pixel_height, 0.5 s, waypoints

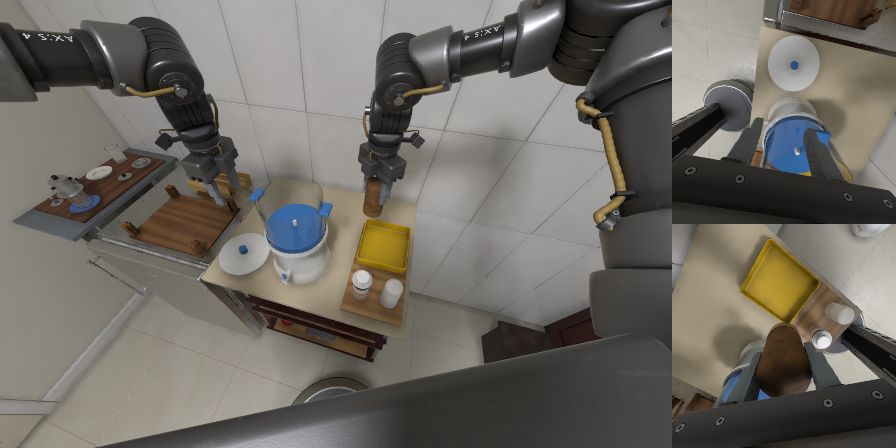R 103 404 445, 0 100 0, 55 0 -84, 50. L -268 382 424, 0 100 0, 31 0 95, 53. Base. Head -10 50. Camera 731, 0 77 64, 100 0 0

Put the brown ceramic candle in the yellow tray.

R397219198500500500490 L265208343500517500500 B500500500
